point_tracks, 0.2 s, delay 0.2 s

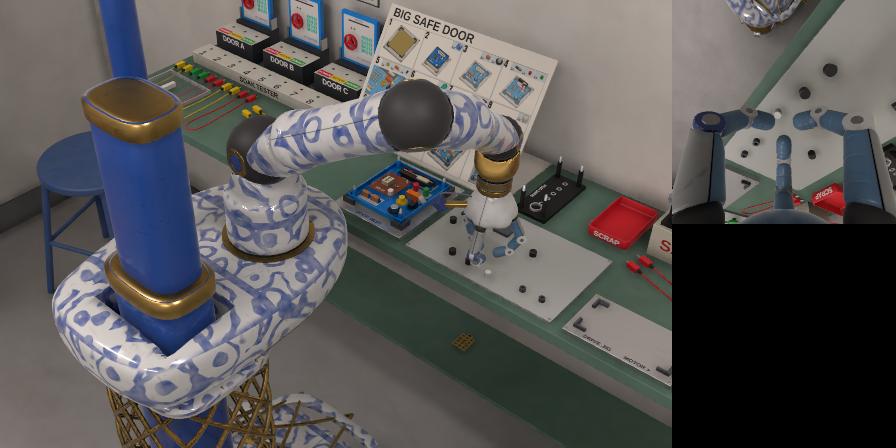R 270 57 1586, 1 79 62, 54 -53 66, 23, tips 0 -20 133, 17 10 133, -17 10 132. Base. Camera 1061, -2 -79 -61
0: (490.8, 201.1, 1.511)
1: (479.3, 261.0, 1.571)
2: (489.4, 247.8, 1.600)
3: (0.000, -0.020, 0.133)
4: (0.017, 0.010, 0.133)
5: (-0.017, 0.010, 0.132)
base: (0.000, 0.000, 0.000)

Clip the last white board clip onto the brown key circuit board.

0: (493.9, 212.7, 1.517)
1: (482.8, 272.2, 1.577)
2: (492.8, 259.0, 1.605)
3: (0.000, -0.019, 0.133)
4: (0.017, 0.010, 0.132)
